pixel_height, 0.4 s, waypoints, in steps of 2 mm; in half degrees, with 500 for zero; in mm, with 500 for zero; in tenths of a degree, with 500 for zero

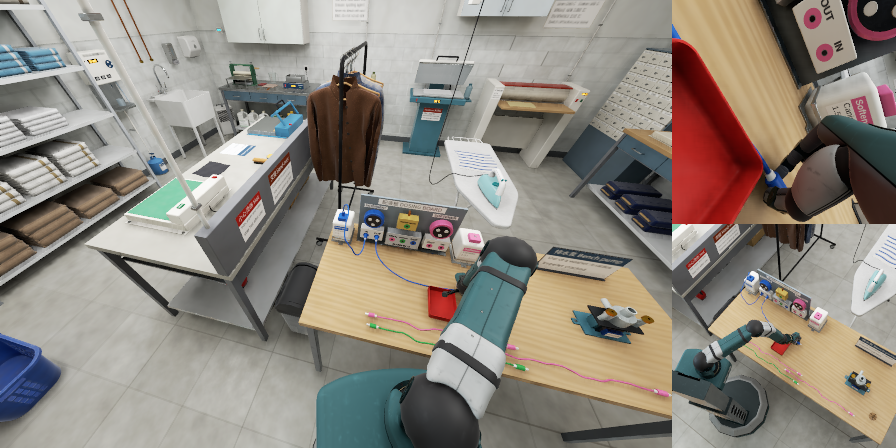R 566 910 522, 37 92 -8, 22 0 97, 4, tips 15 32 124, 16 59 125, 6 44 68. Base. Camera 1726, 0 69 72, 100 0 0

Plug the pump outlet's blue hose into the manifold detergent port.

R460286407498484484496t500503499i500497499m500501497
